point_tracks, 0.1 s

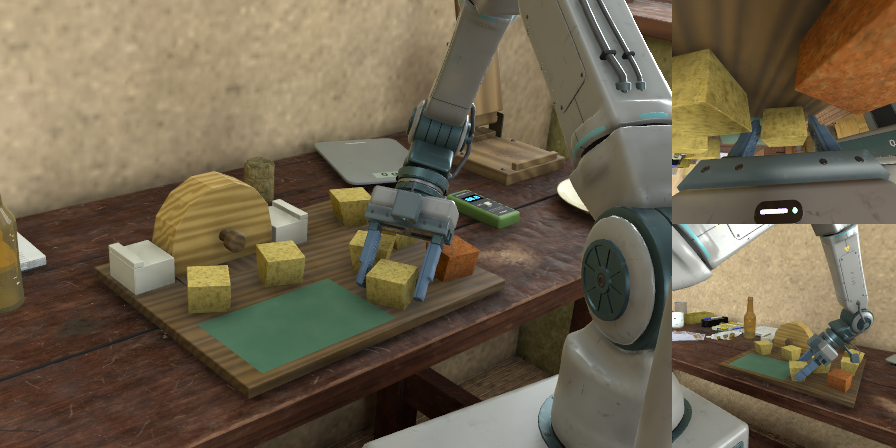R 71 77 1141, -30 92 -25, 92 20 -34, 67. Camera 569, 5 -91 -40
0: (416.2, 197.8, 1.172)
1: (358.9, 275.4, 1.156)
2: (422.8, 290.9, 1.127)

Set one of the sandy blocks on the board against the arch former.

0: (415.7, 197.9, 1.173)
1: (366.4, 277.5, 1.153)
2: (414.9, 288.9, 1.130)
